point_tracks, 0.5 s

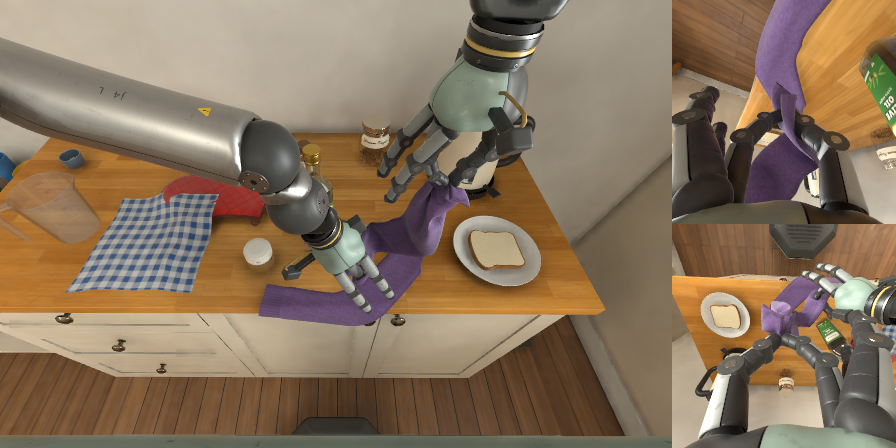R 144 -63 397, 0 61 79, -99 9 -7, 0, tips 0 -12 146, 23 78 145, 0 4 147, -23 78 145. L 39 76 574, 37 43 82, -41 -71 57, 0, tips 0 11 146, 23 -78 145, 0 -5 148, -23 -78 145. Base. Head 0 52. Camera 1546, 0 -61 -79
0: (481.7, 84.1, 0.302)
1: (453.9, 173.8, 0.398)
2: (438.9, 175.0, 0.396)
3: (0.000, -0.012, 0.146)
4: (0.023, 0.078, 0.145)
5: (0.000, 0.004, 0.147)
6: (-0.023, 0.078, 0.145)
10: (331.5, 238.5, 0.476)
11: (353.7, 259.7, 0.580)
12: (358.6, 268.1, 0.568)
13: (0.000, 0.011, 0.146)
14: (0.023, -0.078, 0.145)
15: (0.000, -0.005, 0.148)
16: (-0.023, -0.078, 0.145)
base: (0.000, 0.000, 0.000)
head: (0.002, 0.907)

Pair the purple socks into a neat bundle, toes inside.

0: (491.4, 117.3, 0.327)
1: (461.6, 192.6, 0.425)
2: (450.2, 197.4, 0.419)
3: (0.000, 0.008, 0.136)
5: (0.000, -0.023, 0.130)
10: (325.8, 231.6, 0.454)
11: (341.1, 262.2, 0.557)
12: (345.6, 271.1, 0.545)
13: (0.000, -0.008, 0.136)
14: (0.023, -0.079, 0.144)
15: (0.000, 0.025, 0.130)
